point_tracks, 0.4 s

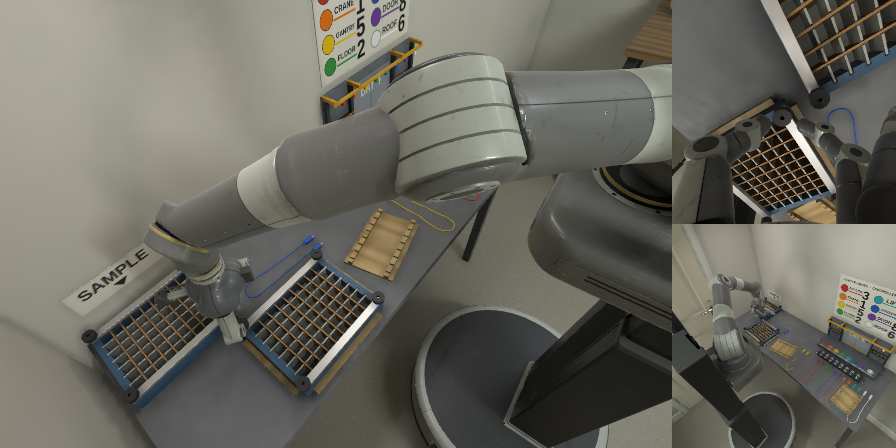R -202 190 732, 7 64 77, -26 -73 63, 32, tips 0 -29 176, 30 122 159, 0 26 178, -30 124 158. Base. Camera 1556, -7 -64 -77
0: (217.4, 286.3, 0.640)
1: (237.6, 327.3, 0.715)
2: (235.4, 304.6, 0.748)
3: (0.000, -0.029, 0.176)
4: (0.030, 0.122, 0.159)
5: (0.000, 0.026, 0.178)
6: (-0.030, 0.124, 0.158)
base: (0.000, 0.000, 0.000)

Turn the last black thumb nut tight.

0: (217.0, 286.9, 0.640)
1: (246.7, 320.7, 0.724)
2: (225.6, 311.8, 0.740)
4: (0.030, 0.125, 0.156)
6: (-0.030, 0.124, 0.157)
